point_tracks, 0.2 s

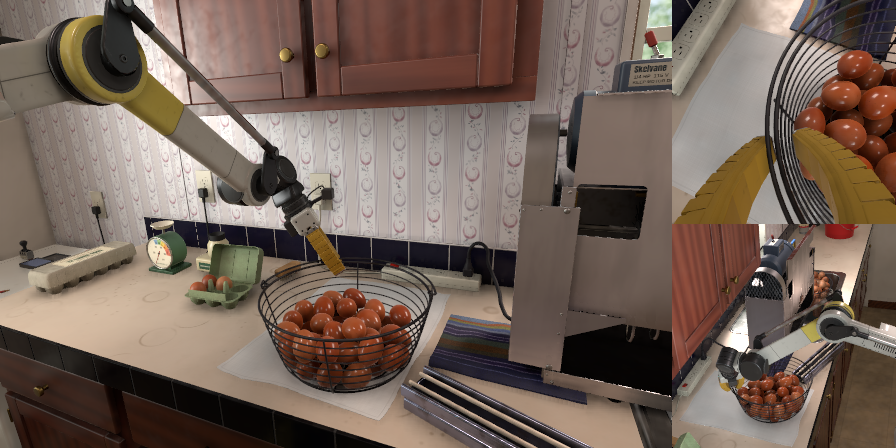R 6 105 952, 54 81 21, 9 20 -98, 20. Camera 492, -5 -96 -28
0: (309.4, 226.0, 0.926)
1: (336.9, 264.8, 0.971)
2: (338.5, 269.9, 0.932)

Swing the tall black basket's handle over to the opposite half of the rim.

0: (308.6, 219.4, 0.919)
1: (336.6, 258.0, 0.966)
2: (338.1, 263.3, 0.928)
